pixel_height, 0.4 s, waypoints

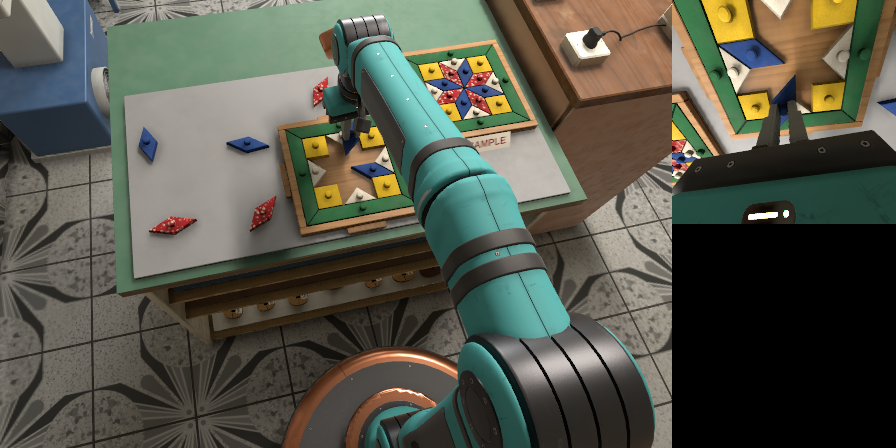R 66 741 543, 0 100 0, -95 0 -32, 12. Base. Camera 815, 4 91 41, 100 -5 0

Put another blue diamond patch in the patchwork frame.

R355134068500494500488 B500500500
